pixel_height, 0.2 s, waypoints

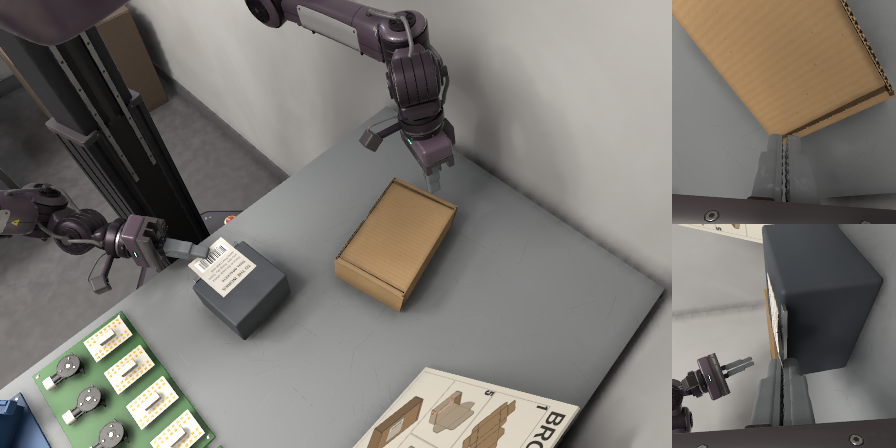R -246 670 371, 98 16 -13, -16 99 4, 1. L 159 615 477, 26 95 -16, -26 23 94, 3. Base. Camera 749, -1 84 54, 100 2 0

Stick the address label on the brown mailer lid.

R201253078499500502499 L431182135500499500498 B501500500
